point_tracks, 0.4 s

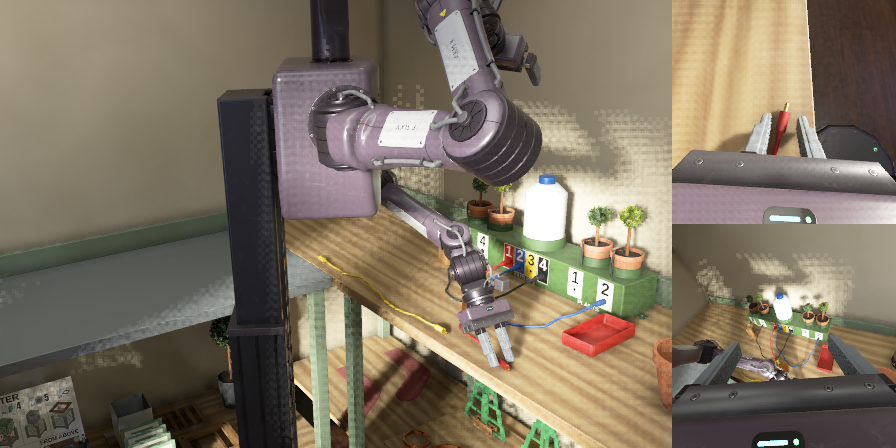R 302 -272 1210, 44 22 87, 84 24 -48, 110. L 354 289 1433, 29 92 -26, -90 17 -41, 32. Base. Camera 758, -4 -95 -32
0: (485.8, 42.9, 1.105)
1: (468.3, 68.2, 1.241)
2: (537.5, 77.6, 1.178)
10: (480.8, 304.4, 1.465)
11: (490.5, 360.7, 1.423)
12: (509.8, 354.7, 1.444)
base: (0.000, 0.000, 0.000)

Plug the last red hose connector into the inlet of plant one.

0: (485.9, 43.0, 1.105)
1: (468.4, 68.2, 1.241)
2: (537.6, 77.7, 1.178)
10: (480.8, 304.6, 1.465)
11: (496.6, 359.0, 1.429)
12: (504.0, 356.7, 1.437)
